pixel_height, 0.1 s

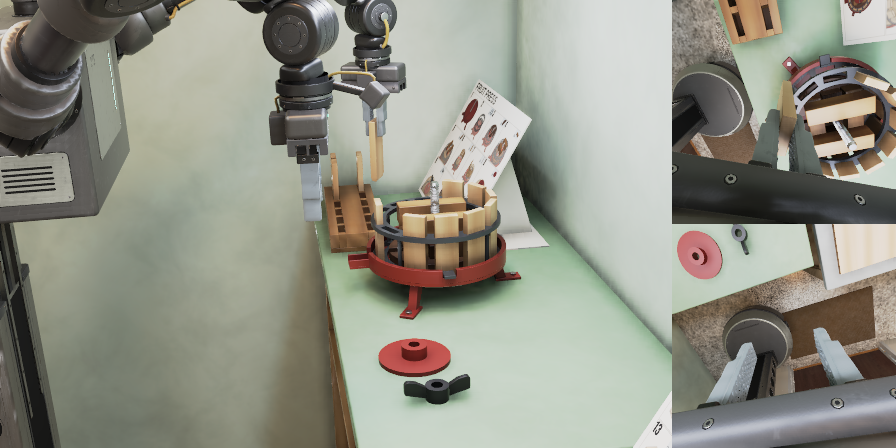R -48 346 1048, 0 100 0, 0 0 -100, 60. L 51 402 1626, 0 100 1, 93 0 -38, 11. Base. Camera 676, -2 34 94, 100 6 0

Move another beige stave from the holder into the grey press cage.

R312200330500500500500 L378136270499506500489 B500500500
